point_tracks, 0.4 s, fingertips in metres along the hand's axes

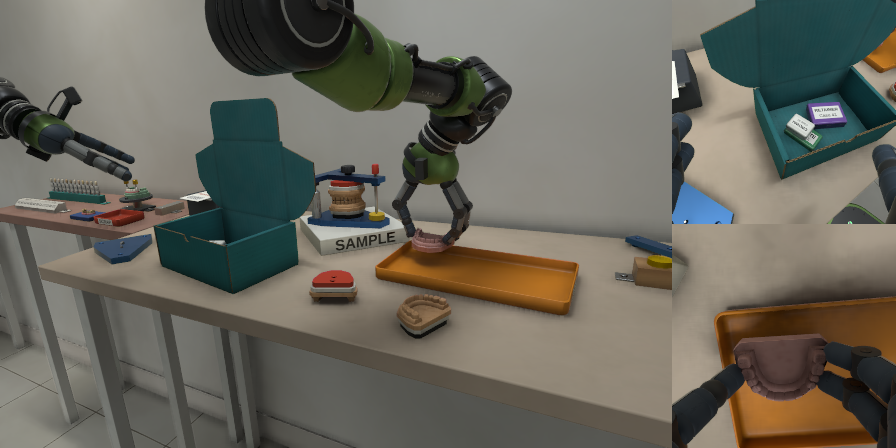R 162 12 726, 10 94 34, 84 10 -53, 54, tips 0 -37 145, 12 37 147, -12 31 147. L -371 -97 743, 78 41 48, 42 24 -88, 126, tips 0 75 145, 12 -74 147, -12 -74 147. Base. Camera 287, -6 -96 -29
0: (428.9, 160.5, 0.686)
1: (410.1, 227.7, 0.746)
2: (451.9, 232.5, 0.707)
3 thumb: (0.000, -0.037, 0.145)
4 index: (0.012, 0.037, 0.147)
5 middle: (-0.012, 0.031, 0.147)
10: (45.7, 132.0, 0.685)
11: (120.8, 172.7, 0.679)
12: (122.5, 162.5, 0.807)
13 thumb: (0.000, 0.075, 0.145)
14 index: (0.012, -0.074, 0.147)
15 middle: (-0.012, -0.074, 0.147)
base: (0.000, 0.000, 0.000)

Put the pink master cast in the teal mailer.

0: (418.3, 142.4, 0.659)
1: (403.5, 214.5, 0.713)
2: (437.9, 217.7, 0.682)
3 thumb: (0.000, -0.026, 0.144)
4 index: (0.012, 0.026, 0.145)
5 middle: (-0.012, 0.022, 0.145)
10: (45.4, 132.1, 0.685)
11: (120.8, 171.9, 0.687)
12: (122.3, 163.0, 0.798)
13 thumb: (0.000, 0.062, 0.146)
14 index: (0.012, -0.061, 0.147)
15 middle: (-0.012, -0.061, 0.147)
